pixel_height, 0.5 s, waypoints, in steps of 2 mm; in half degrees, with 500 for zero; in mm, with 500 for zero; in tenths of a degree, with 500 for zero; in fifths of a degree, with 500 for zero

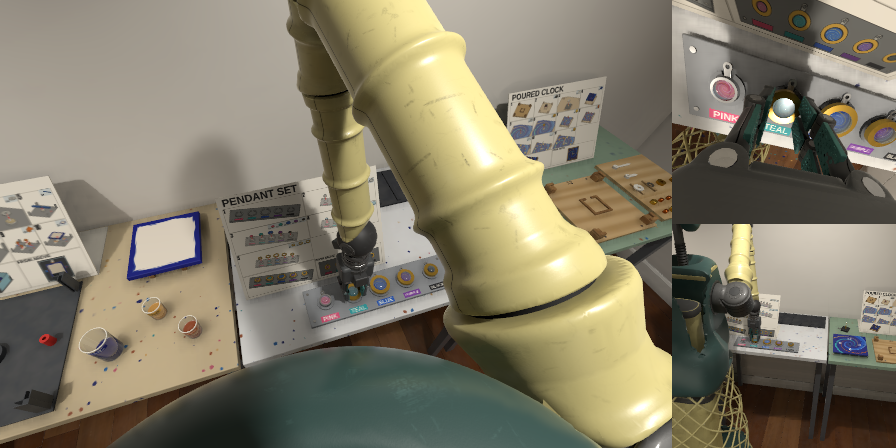R 46 768 398, 1 100 0, 96 -1 29, 34. Base. Head -16 51. Camera 1639, 0 78 63, 100 0 0

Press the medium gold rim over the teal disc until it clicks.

R352287432500500500499
